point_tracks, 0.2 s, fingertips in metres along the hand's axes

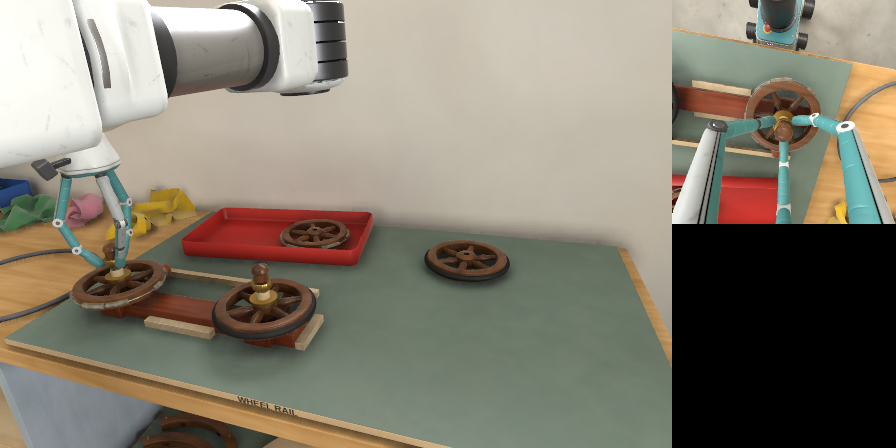R -359 54 731, 5 92 38, -76 -21 62, 28, tips 0 -21 200, 18 10 199, -18 10 199. Base. Camera 415, -6 -92 -38
0: (93.7, 185.5, 0.686)
1: (119.1, 260.6, 0.716)
2: (105.5, 252.8, 0.746)
3 thumb: (0.000, -0.021, 0.200)
4 index: (0.018, 0.010, 0.199)
5 middle: (-0.018, 0.010, 0.199)
base: (0.000, 0.000, 0.000)

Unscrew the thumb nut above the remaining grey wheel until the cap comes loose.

0: (91.8, 177.1, 0.681)
1: (118.5, 253.7, 0.709)
2: (102.9, 245.0, 0.743)
3 thumb: (0.000, -0.026, 0.200)
4 index: (0.022, 0.012, 0.199)
5 middle: (-0.022, 0.013, 0.199)
